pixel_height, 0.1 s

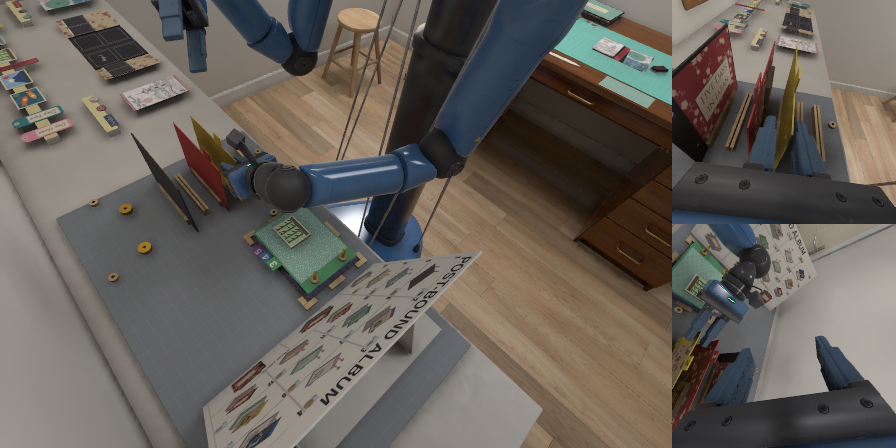R -219 305 540, 16 45 -88, -10 -88 -47, 75. L -179 537 508, -60 47 65, 73 0 68, 22. Base. Camera 670, 7 82 57, 100 -8 0

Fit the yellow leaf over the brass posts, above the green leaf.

R185048365 L229164127500500500500 B500500500
